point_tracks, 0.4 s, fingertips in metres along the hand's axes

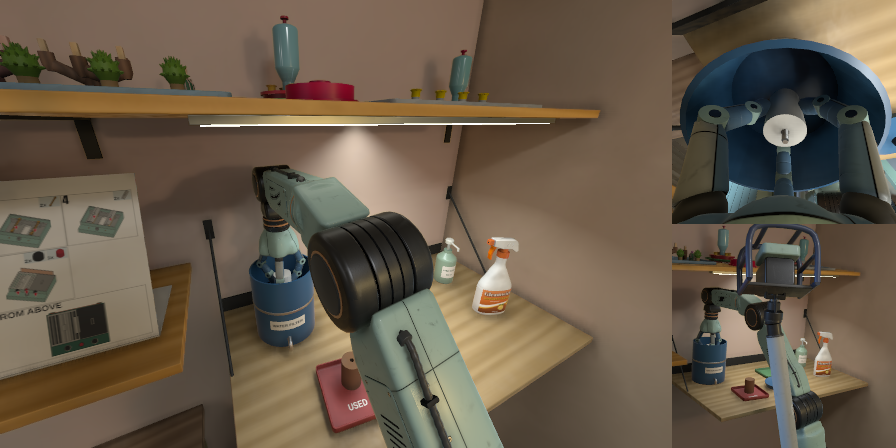R -134 145 640, 0 92 38, 94 13 -32, 35, tips 0 -25 144, 23 13 144, -22 12 145. Base. Head -50 22. Camera 510, 0 -93 -37
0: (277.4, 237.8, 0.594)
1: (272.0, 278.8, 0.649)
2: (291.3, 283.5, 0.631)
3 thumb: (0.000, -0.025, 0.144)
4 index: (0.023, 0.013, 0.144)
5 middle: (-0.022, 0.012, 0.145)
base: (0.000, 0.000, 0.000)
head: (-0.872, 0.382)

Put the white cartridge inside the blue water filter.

0: (276.6, 224.8, 0.583)
1: (270.4, 267.6, 0.638)
2: (291.6, 272.3, 0.619)
3 thumb: (0.000, -0.028, 0.144)
4 index: (0.026, 0.013, 0.144)
5 middle: (-0.023, 0.013, 0.145)
